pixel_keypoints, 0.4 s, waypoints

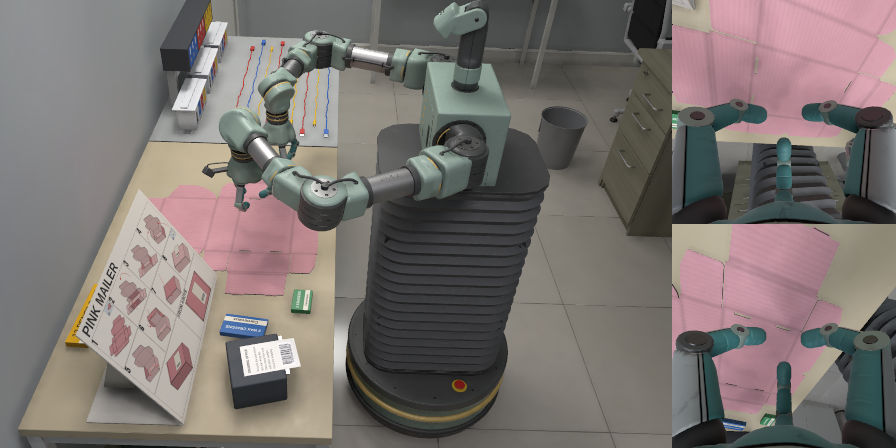R -159 -163 1765, -2 77 64, 98 14 -14, 42, tips 0 -30 136, 25 14 132, -25 14 132. L -214 -63 1573, 0 66 75, -69 -54 47, 43, tips 0 30 136, 25 -14 132, -25 -14 132. Base. Camera 1105, 3 -77 -64

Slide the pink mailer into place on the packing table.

R430375483419431478445427490t500499497i502501500m498501500 L387424508383465508403482512t500501497i503498500m497498500 B500500500
